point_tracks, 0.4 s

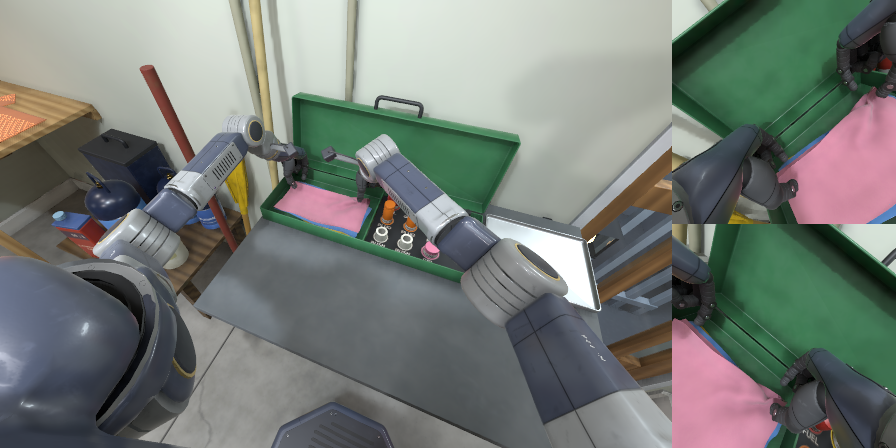R 70 -87 762, -10 62 78, 22 -75 62, 16, tips 15 25 124, 15 69 125, 6 44 74, -10 40 66, -21 39 60. L -107 -127 804, 9 69 72, -54 64 -55, 16, tips 15 -25 124, 15 -68 125, 6 -43 74, -10 -40 66, -21 -39 60. Base. Head 22 50. Camera 589, 0 -64 -77
0: (369.0, 156.1, 0.668)
1: (359.4, 195.9, 0.750)
2: (361.4, 187.0, 0.773)
3: (0.015, 0.025, 0.124)
4: (0.015, 0.069, 0.125)
5: (0.006, 0.044, 0.074)
6: (-0.010, 0.040, 0.066)
7: (-0.021, 0.039, 0.060)
10: (289.4, 142.0, 0.717)
11: (294.2, 182.6, 0.794)
12: (301.7, 175.6, 0.813)
13: (0.015, -0.025, 0.124)
14: (0.015, -0.068, 0.125)
15: (0.006, -0.043, 0.074)
16: (-0.010, -0.040, 0.066)
17: (-0.021, -0.039, 0.060)
base: (0.000, 0.000, 0.000)
head: (0.385, 0.872)

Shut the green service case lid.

0: (373.3, 141.3, 0.613)
1: (362.5, 186.2, 0.694)
2: (364.6, 177.0, 0.717)
3: (0.015, 0.026, 0.124)
4: (0.015, 0.068, 0.125)
6: (-0.010, 0.041, 0.066)
7: (-0.021, 0.039, 0.059)
10: (287.3, 127.3, 0.682)
11: (292.6, 171.1, 0.760)
12: (300.4, 164.2, 0.779)
15: (0.006, -0.044, 0.073)
